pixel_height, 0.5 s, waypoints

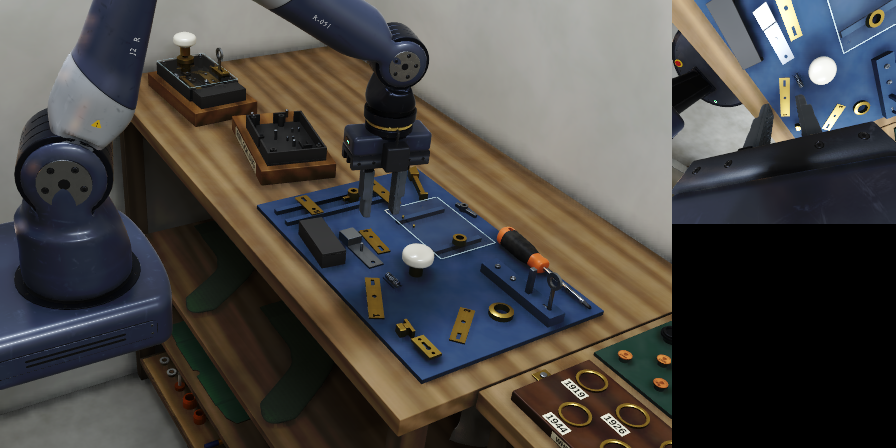R 104 616 1039, 0 100 0, 96 0 29, 33. Base. Camera 755, 4 53 85, 100 -7 0

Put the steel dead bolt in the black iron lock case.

R343204065501472500500 B500500500
